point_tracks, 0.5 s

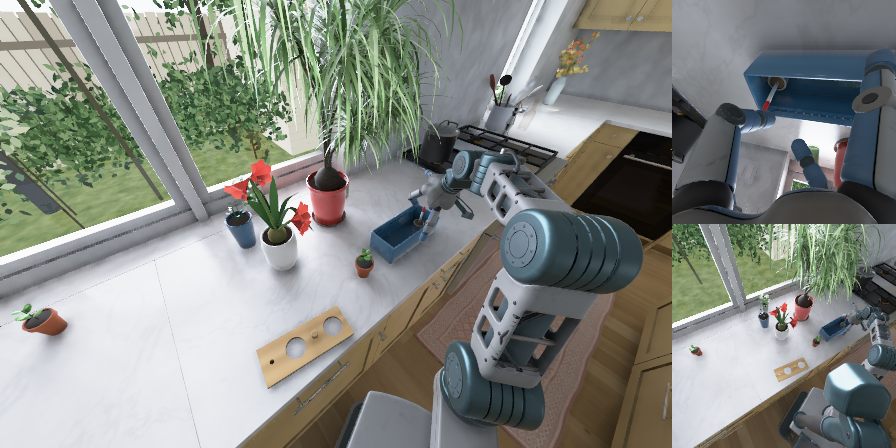R 302 -66 764, -6 26 96, -98 -19 -1, 36, tips 0 -28 157, 118 0 143, 0 27 157, -119 0 143. Base. Head 30 43. Camera 1555, 0 -73 -69
0: (441.6, 189.6, 0.649)
1: (431.4, 205.3, 0.765)
2: (415.3, 202.2, 0.764)
3: (0.000, -0.028, 0.157)
4: (0.118, 0.000, 0.143)
5: (0.000, 0.027, 0.157)
6: (-0.119, 0.000, 0.143)
base: (0.000, 0.000, 0.000)
head: (0.520, 0.758)

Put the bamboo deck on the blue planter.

0: (432.8, 199.4, 0.599)
1: (423.3, 219.8, 0.709)
2: (408.5, 209.0, 0.718)
4: (0.124, 0.000, 0.138)
5: (0.000, 0.028, 0.158)
6: (-0.124, 0.000, 0.139)
